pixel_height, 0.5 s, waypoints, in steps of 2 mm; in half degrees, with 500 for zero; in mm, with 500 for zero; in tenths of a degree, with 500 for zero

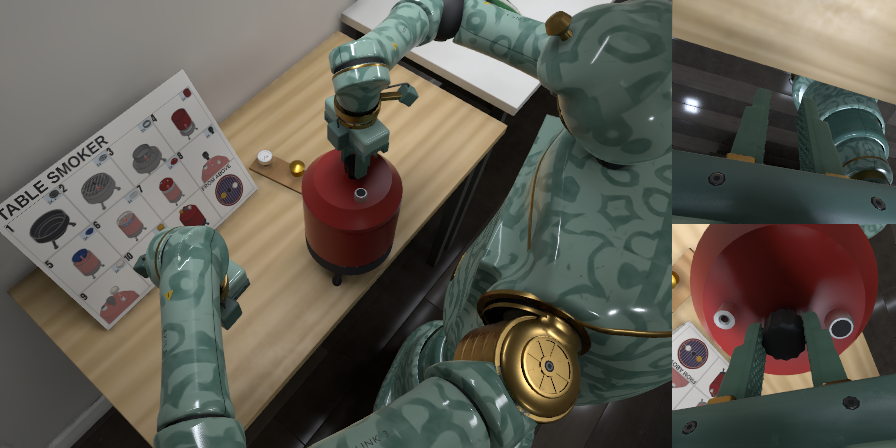R 37 702 542, 0 100 0, 57 0 -82, 30. L -166 739 266, 0 100 -1, 58 1 81, 22. Base. Camera 1812, 1 86 51, 100 -1 0

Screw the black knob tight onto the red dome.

R352163555500512501512 L220323537500502500500 B500500500
